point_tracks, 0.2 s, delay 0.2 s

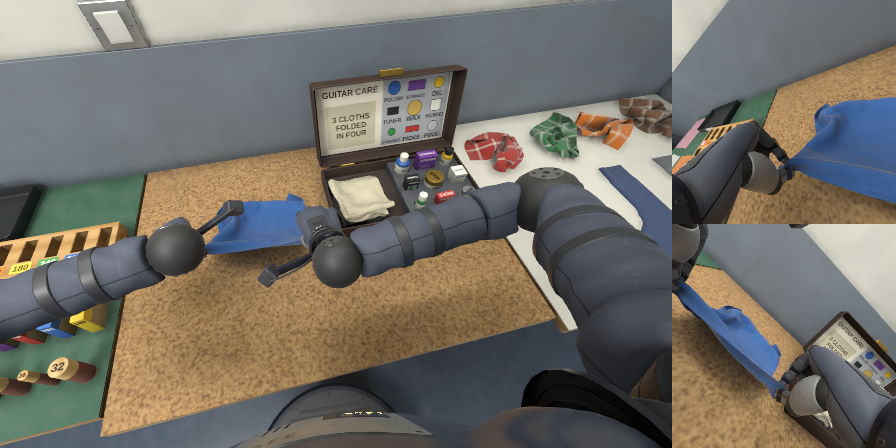R -52 32 632, -3 34 94, -33 -89 32, 0, tips 16 41 124, 17 54 125, 6 45 63, -10 43 56, -22 42 51. L -286 56 620, -1 48 87, 71 62 -34, 0, tips 15 -39 124, 17 -52 125, 7 -45 62, -10 -43 56, -22 -42 51. Base. Head -8 55. Camera 626, 0 -58 -82
0: (307.6, 217.9, 0.520)
1: (312.1, 242.3, 0.629)
2: (309.3, 233.9, 0.636)
3: (0.016, 0.041, 0.124)
4: (0.017, 0.054, 0.125)
5: (0.006, 0.045, 0.063)
6: (-0.010, 0.043, 0.056)
7: (-0.022, 0.042, 0.051)
10: (171.6, 221.6, 0.515)
11: (201.4, 252.6, 0.617)
12: (196.2, 246.5, 0.623)
13: (0.015, -0.039, 0.124)
14: (0.017, -0.052, 0.125)
15: (0.007, -0.045, 0.062)
16: (-0.010, -0.043, 0.056)
17: (-0.022, -0.042, 0.051)
base: (0.000, 0.000, 0.000)
head: (-0.140, 0.958)

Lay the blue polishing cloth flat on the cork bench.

0: (311.8, 246.6, 0.519)
1: (315.3, 264.7, 0.630)
2: (312.3, 256.1, 0.636)
3: (0.019, 0.072, 0.108)
4: (0.022, 0.025, 0.109)
5: (0.006, 0.044, 0.063)
10: (173.9, 247.7, 0.515)
11: (203.2, 274.7, 0.616)
12: (197.8, 268.5, 0.623)
13: (0.019, -0.070, 0.108)
14: (0.023, -0.024, 0.108)
15: (0.006, -0.045, 0.062)
16: (-0.011, -0.043, 0.057)
head: (-0.143, 0.957)
